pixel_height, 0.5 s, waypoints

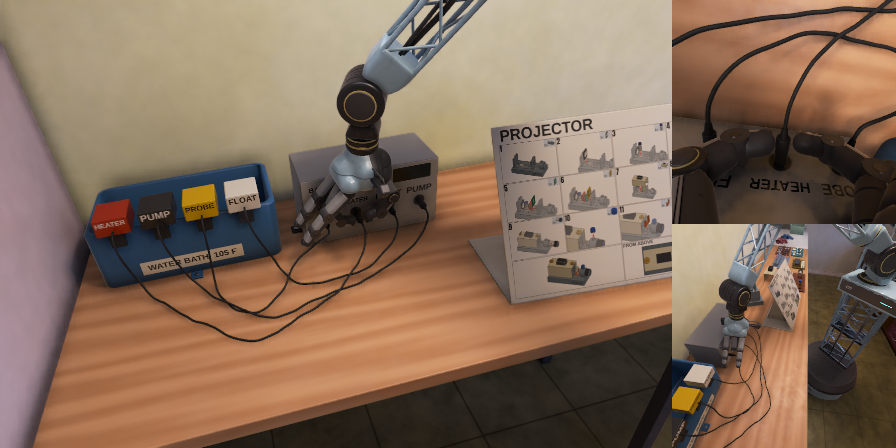R 9 558 820, -6 99 10, -94 -2 -34, 16, tips 0 -21 158, 30 122 159, 0 19 160, -30 119 162. Camera 617, -4 56 82, 100 7 0

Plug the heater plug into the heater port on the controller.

R360227050502502494501t500500500i500503498m500501500r500505495
